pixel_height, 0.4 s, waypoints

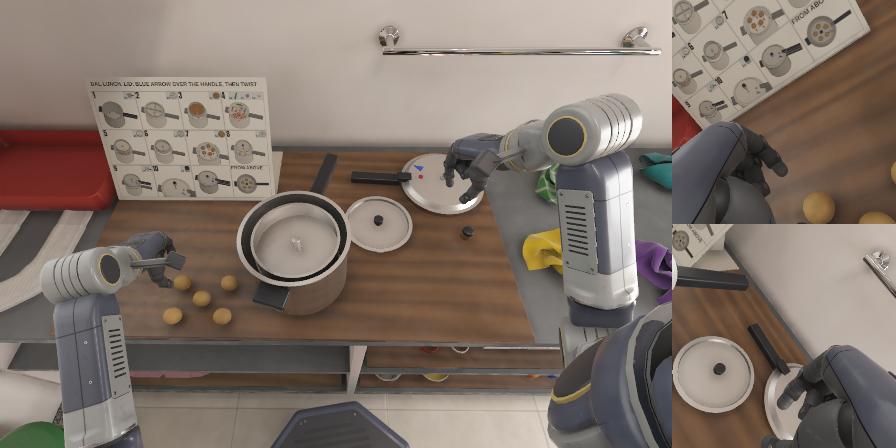R 217 438 388, 0 100 0, -40 0 92, 14, tips 15 26 125, 15 67 125, 7 44 74, -10 40 66, -21 39 60. L -340 600 313, 0 100 1, 17 1 -99, 29, tips 15 -16 124, 15 -77 125, 7 -44 75, -10 -40 66, -21 -40 59. Base. Head -9 54. Camera 693, 0 82 58, 100 0 0

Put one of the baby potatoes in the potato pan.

R457188255500500500501t500500500i500499499m500500500r500500500l500500500 L180280034500500500501t500500500i500500500m500500500r500500499l500500499 B500500500 E501500
